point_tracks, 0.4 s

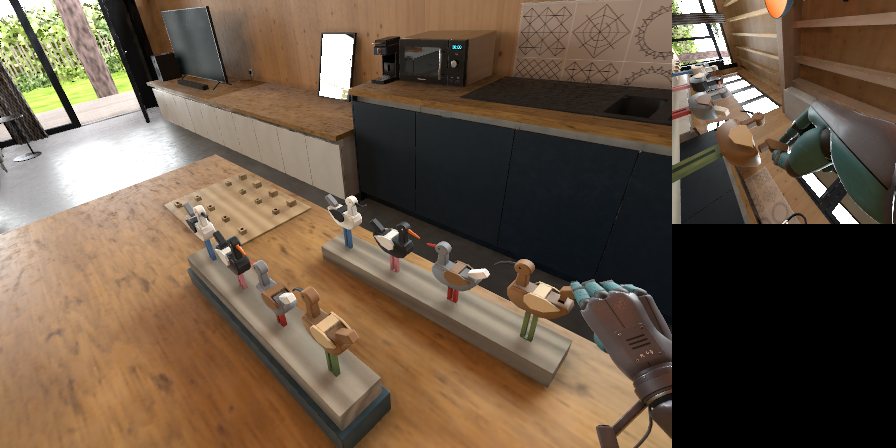R 371 111 552, 24 -21 95, -50 -86 -7, 0, tips 16 40 122, 15 66 122, 6 34 78, -8 30 71, -17 31 63. Base. Camera 1541, -11 -83 -54
0: (622.0, 337.7, 0.438)
1: (585.0, 302.6, 0.553)
2: (578.9, 291.3, 0.551)
3: (0.016, 0.040, 0.122)
4: (0.015, 0.066, 0.122)
5: (0.006, 0.034, 0.078)
6: (-0.008, 0.030, 0.071)
7: (-0.017, 0.031, 0.063)
base: (0.000, 0.000, 0.000)

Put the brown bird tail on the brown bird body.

0: (617.8, 337.7, 0.438)
1: (584.8, 302.9, 0.552)
2: (578.3, 291.7, 0.551)
3: (0.016, 0.044, 0.121)
4: (0.015, 0.062, 0.122)
6: (-0.008, 0.029, 0.070)
7: (-0.016, 0.031, 0.064)
